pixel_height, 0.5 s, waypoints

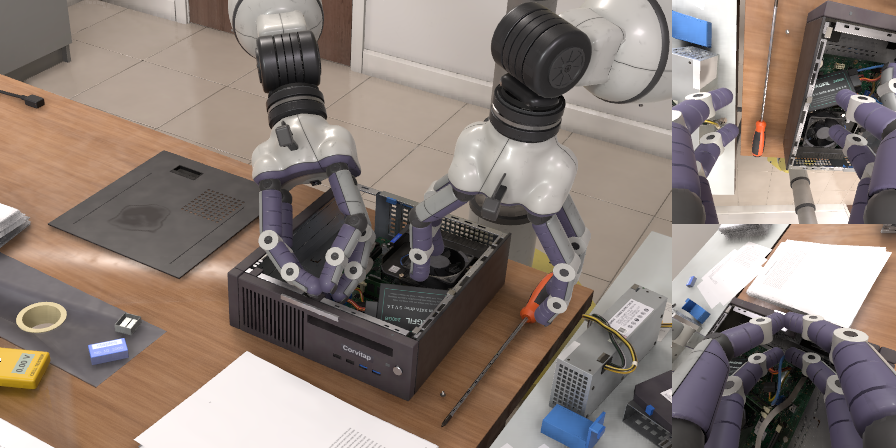R 3 831 1119, 18 61 -78, -96 29 1, 0, tips 29 -9 235, 29 10 236, -29 13 236, -29 -13 237. L 221 802 1105, -6 99 9, -91 -9 40, 146, tips 30 86 235, 29 -86 234, -29 -86 235, -29 86 234. Camera 930, 1 55 84, 100 -2 0

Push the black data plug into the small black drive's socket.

R324282099t500517492i500474487m500472487r500529486 L488274128500500500501t500500500i500500500m500500500r500500500
